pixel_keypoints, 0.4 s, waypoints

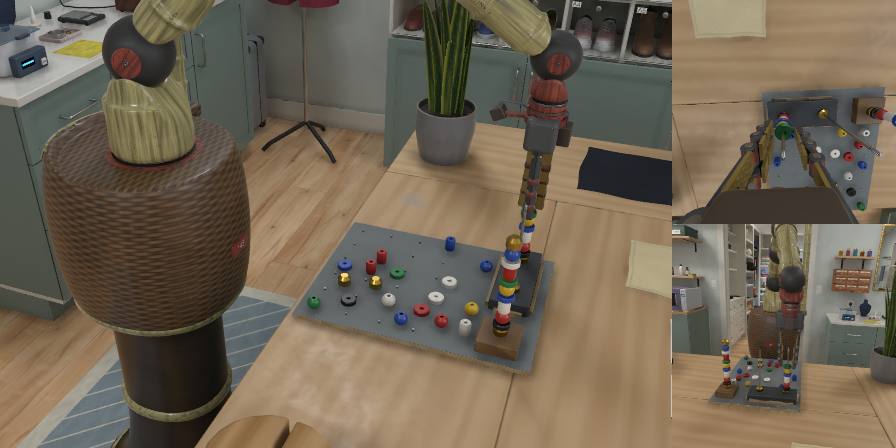R 355 -38 1314, -1 85 53, -36 49 -79, 33. Base. Camera 833, 0 -85 -53

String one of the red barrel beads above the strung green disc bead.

R676372509670449510665472507
